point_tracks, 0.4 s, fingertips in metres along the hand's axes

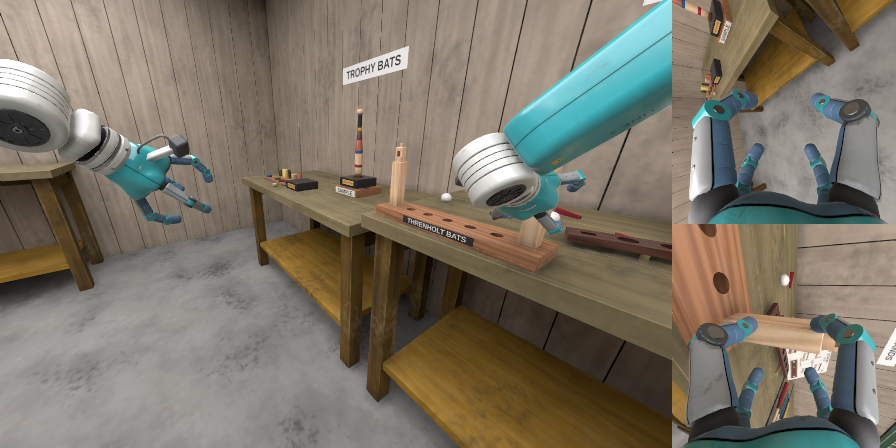R 357 -39 420, 79 11 60, 58 -45 -68, 77, tips 0 -45 123, 45 0 123, 0 45 123, -45 0 123. L -267 -49 442, 28 34 90, 79 46 -42, 77, tips 0 45 123, 45 0 123, 0 -45 123, -45 0 123. Base. Head 13 20. Camera 232, 0 -94 -34
0: (515.6, 186.8, 0.348)
1: (509.1, 213.8, 0.453)
2: (573.1, 185.2, 0.387)
3 thumb: (0.000, -0.045, 0.123)
4 index: (0.045, 0.000, 0.123)
5 middle: (0.000, 0.045, 0.123)
6 ring: (-0.045, 0.000, 0.123)
10: (119.1, 158.9, 0.334)
11: (204.6, 207.8, 0.422)
12: (176.6, 186.3, 0.462)
13 thumb: (0.000, 0.045, 0.123)
14 index: (0.045, 0.000, 0.123)
15 middle: (0.000, -0.045, 0.123)
16 ring: (-0.045, 0.000, 0.123)
base: (0.000, 0.000, 0.000)
head: (0.235, 0.350)

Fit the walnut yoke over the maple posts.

0: (606.4, 173.1, 0.269)
1: (559.5, 222.6, 0.375)
2: (659.2, 208.0, 0.311)
10: (119.0, 158.7, 0.334)
11: (204.6, 207.7, 0.421)
12: (176.5, 186.1, 0.462)
